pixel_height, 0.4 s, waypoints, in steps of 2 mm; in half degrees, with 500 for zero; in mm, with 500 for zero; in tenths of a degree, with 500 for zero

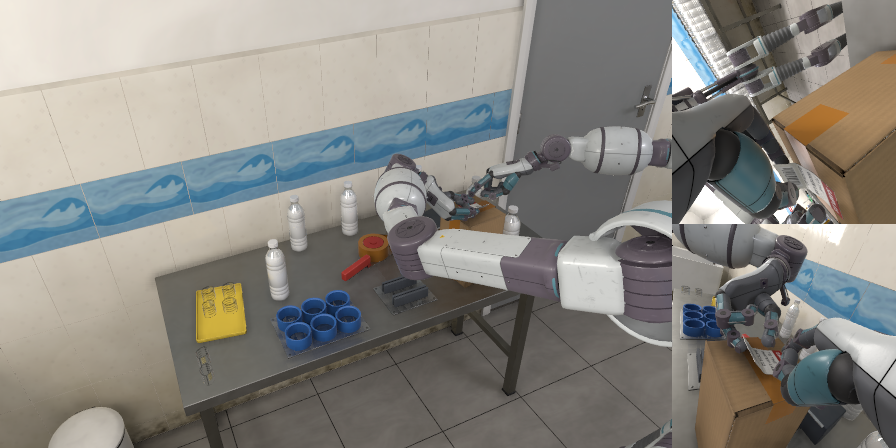R 453 899 1437, -31 93 -18, -93 -26 27, 0, tips 44 96 117, 40 136 150, 8 50 80. L 375 871 1383, 92 26 29, -21 -30 93, 8, tips 22 -38 153, 23 -79 155, 9 -54 93. Base. Camera 1942, -3 55 83, 100 5 0

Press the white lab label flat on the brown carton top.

R490208513500501500500t501500500i500500500m500499500 L471205536500500500499t500500500i499500499m500500500 B500500500
